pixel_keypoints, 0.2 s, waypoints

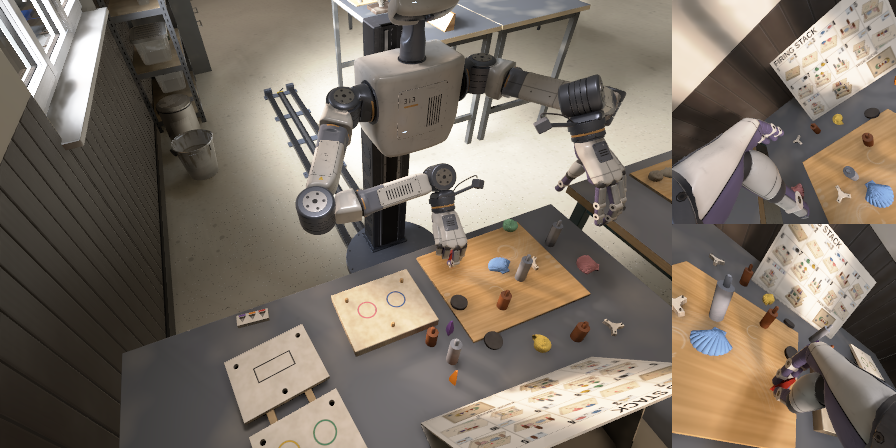R 310 93 1037, 9 75 66, 16 64 -75, 0, tips 15 39 124, 24 52 126, 6 55 125, -10 43 56, -22 42 51. L 529 -46 842, 8 70 71, -35 -65 68, 96, tips 15 12 123, 21 -106 124, 4 -106 125, -13 -107 122, -28 -104 102. Base. Camera 878, -8 -70 -71

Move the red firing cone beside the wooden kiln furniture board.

R619502504613548505616556505t502512496i498494498m500495497r500500500l500500500
